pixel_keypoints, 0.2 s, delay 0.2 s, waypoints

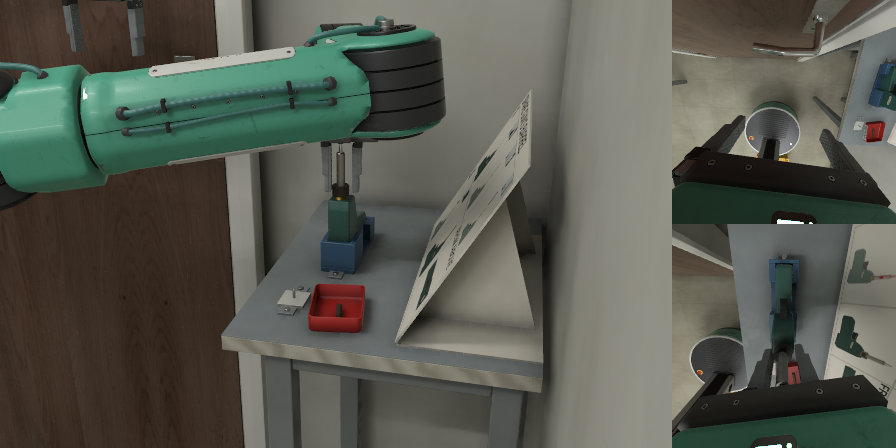R 9 -64 1151, 1 93 38, 100 1 -5, 32. L -371 -289 1190, 0 92 38, 92 14 -35, 110. Base. Camera 529, -1 -92 -38

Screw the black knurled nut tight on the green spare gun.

R504327499495436506514441493 L262129500305237500240230500 B500500500
